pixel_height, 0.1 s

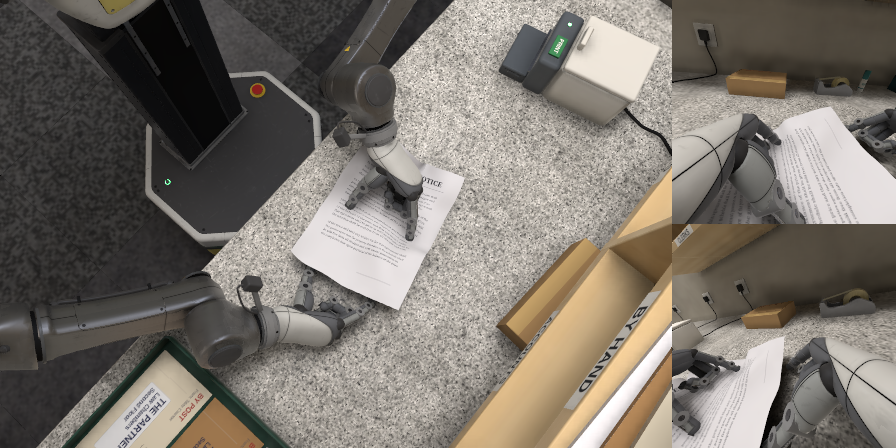R 2 932 109, 39 64 66, 84 4 -54, 71, tips 9 -8 133, 16 110 135, 7 47 80, -11 44 71. L 71 937 227, -30 79 -54, -89 -4 45, 69, tips 9 6 134, 16 -111 134, 7 -47 80, -11 -43 72. Camera 953, -1 97 23, 100 1 0

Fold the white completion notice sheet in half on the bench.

R342280023500500500499t500500500i500500500m500500500r500499500 L379219013500500499498t501498500i500501501m500500500r500500500
